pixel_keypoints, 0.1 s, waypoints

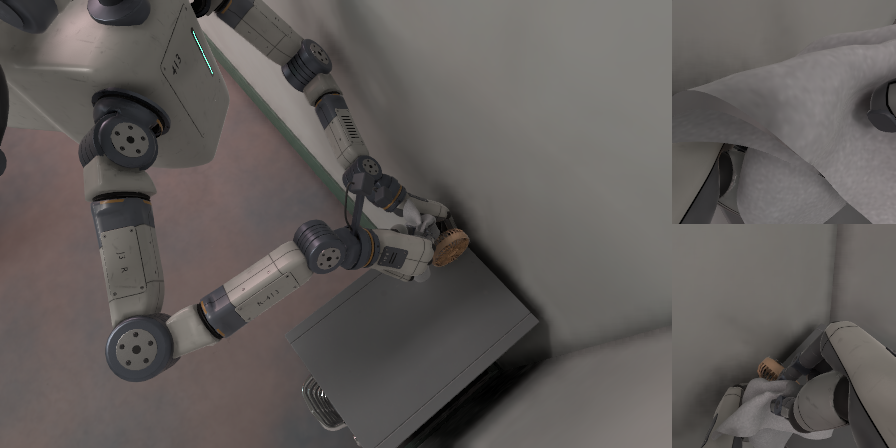R 146 13 749, 38 -26 89, 87 44 -24, 0, tips 11 38 125, 17 55 126, 6 45 63, -11 43 56, -22 42 51. L 207 58 873, 29 91 28, -96 29 3, 21, tips 17 -22 124, 15 -72 125, 6 -45 63, -10 -43 56, -22 -41 51. Camera 855, -7 -39 -92

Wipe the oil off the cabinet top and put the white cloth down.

R569543503t509542477i509458474m500500501r500500500l501499501 L588460502595545501608539502t502466488i505533488m500500500r500500500l501501501
